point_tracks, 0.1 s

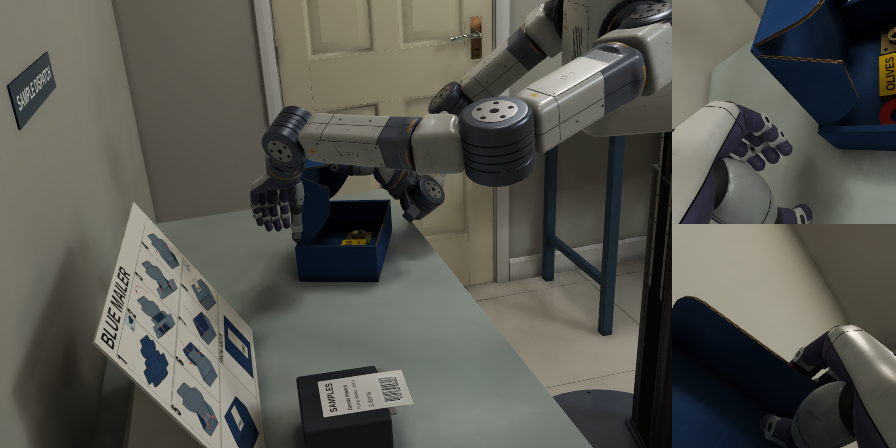R -17 -142 1436, -100 -3 5, 0 -86 -51, 23, tips 16 28 125, 18 66 127, 4 66 125, -13 64 122, -28 63 110. L -82 7 1278, 9 92 39, 41 32 -85, 47, tips 15 -16 125, 21 -78 125, 4 -79 125, -13 -78 122, -28 -80 109. Base. Camera 1440, -9 -92 -39
0: (387.0, 153.4, 1.430)
1: (326.7, 161.6, 1.447)
2: (326.6, 141.8, 1.425)
3: (0.016, 0.028, 0.125)
4: (0.018, 0.066, 0.127)
5: (0.004, 0.066, 0.125)
6: (-0.013, 0.064, 0.122)
7: (-0.028, 0.063, 0.110)
10: (280.7, 162.5, 1.231)
11: (295.6, 233.2, 1.249)
12: (282.0, 220.9, 1.307)
13: (0.015, -0.016, 0.125)
14: (0.021, -0.078, 0.125)
15: (0.004, -0.079, 0.125)
16: (-0.013, -0.078, 0.122)
17: (-0.028, -0.080, 0.109)
base: (0.000, 0.000, 0.000)

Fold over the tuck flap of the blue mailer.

0: (386.3, 153.7, 1.430)
1: (326.1, 168.7, 1.455)
2: (325.8, 135.4, 1.418)
3: (0.015, 0.016, 0.125)
4: (0.020, 0.088, 0.122)
5: (0.004, 0.080, 0.125)
6: (-0.012, 0.076, 0.122)
7: (-0.028, 0.078, 0.110)
10: (280.5, 162.7, 1.231)
11: (295.3, 233.2, 1.250)
12: (282.1, 221.2, 1.306)
13: (0.015, -0.016, 0.123)
14: (0.021, -0.077, 0.126)
15: (0.004, -0.078, 0.125)
17: (-0.027, -0.080, 0.109)
